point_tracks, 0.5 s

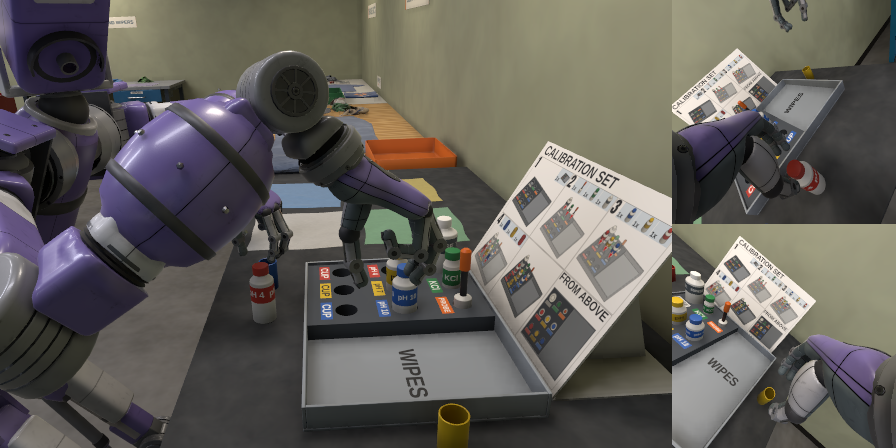R 56 52 549, 3 93 36, 98 -10 19, 44, tips 15 17 124, 24 76 125, 6 76 125, -10 40 66. L -133 46 865, 3 93 36, -92 -11 37, 45, tips 15 -17 125, 24 -76 126, 6 -77 125, -10 -40 66. Base. Camera 480, -3 -93 -36
0: (387.6, 163.2, 0.507)
1: (358.5, 274.6, 0.543)
2: (414.6, 267.6, 0.555)
3: (0.015, 0.017, 0.124)
4: (0.024, 0.076, 0.125)
5: (0.006, 0.076, 0.125)
6: (-0.010, 0.040, 0.066)
10: (250.5, 182.2, 0.822)
11: (241.0, 247.2, 0.877)
12: (273.9, 252.1, 0.854)
13: (0.015, -0.017, 0.125)
14: (0.024, -0.076, 0.126)
15: (0.006, -0.077, 0.125)
16: (-0.010, -0.040, 0.066)
base: (0.000, 0.000, 0.000)

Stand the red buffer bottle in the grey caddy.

0: (387.7, 163.1, 0.507)
1: (358.6, 274.6, 0.543)
2: (414.7, 267.5, 0.555)
4: (0.024, 0.075, 0.125)
5: (0.006, 0.077, 0.125)
10: (252.1, 198.1, 0.831)
11: (242.3, 261.3, 0.887)
12: (275.1, 266.6, 0.863)
